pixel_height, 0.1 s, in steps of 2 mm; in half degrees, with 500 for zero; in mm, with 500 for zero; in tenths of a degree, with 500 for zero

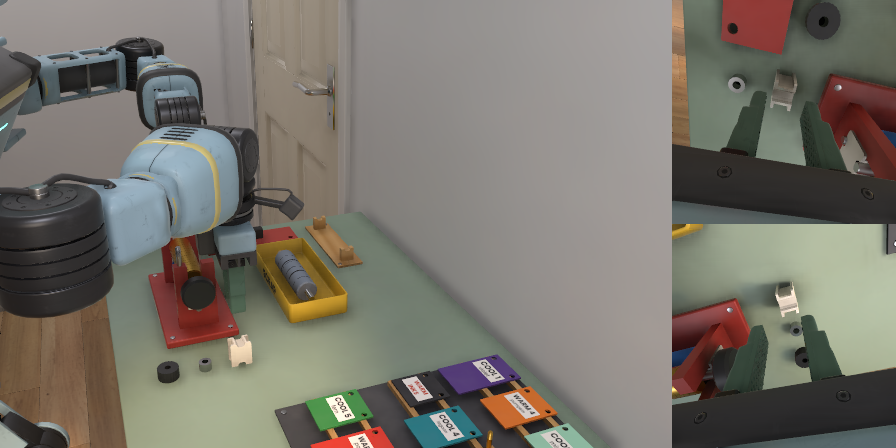R -140 474 811, 0 100 1, 32 1 -95, 31. L -268 512 1123, 1 100 0, 36 0 -93, 32. Base. Camera 1381, 0 41 91, 100 0 0

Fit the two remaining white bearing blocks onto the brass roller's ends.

R237315438499495499500 L189227434 B500500500
